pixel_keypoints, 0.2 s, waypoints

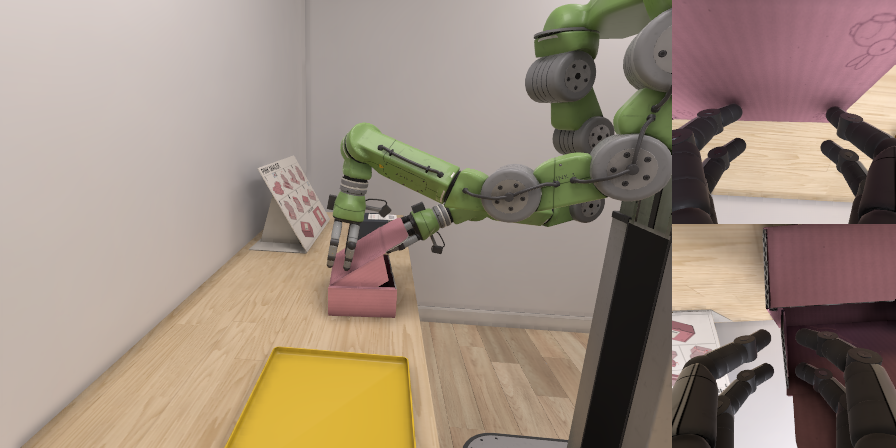R 118 43 1024, -91 39 16, -7 23 -97, 22, tips 18 -19 146, 18 19 147, -18 19 147, -18 -18 147. L 9 72 899, -18 95 27, -5 26 -96, 76, tips 18 46 146, 18 -46 146, -18 -46 147, -18 45 146. Base. Camera 418, 1 -96 -26

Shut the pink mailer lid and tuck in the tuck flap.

R590476538551506536551512544t500499500i500500500m500499500r500500499 L514472501503559497505536504t500500500i500495500m500500500r500501500 B500500500
